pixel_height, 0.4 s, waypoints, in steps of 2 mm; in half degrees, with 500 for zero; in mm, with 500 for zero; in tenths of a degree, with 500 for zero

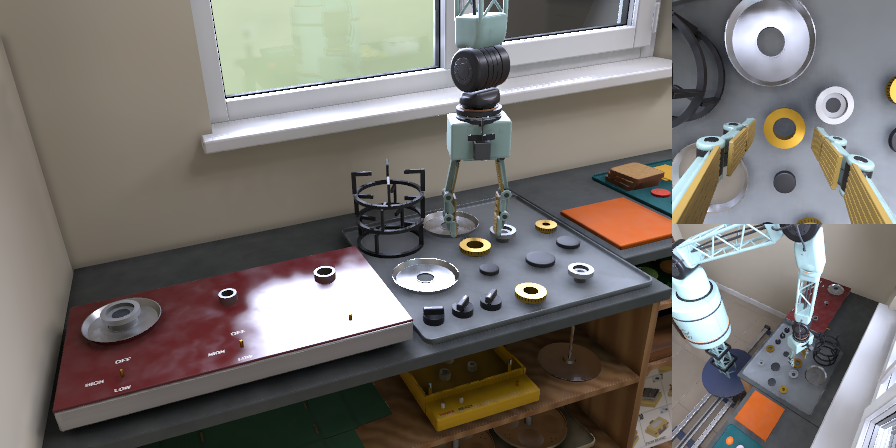R 263 576 1167, 0 100 0, 100 0 -6, 83. Base. Camera 1409, -3 43 90, 100 7 0

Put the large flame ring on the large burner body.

R474237398500500500477 B500500500
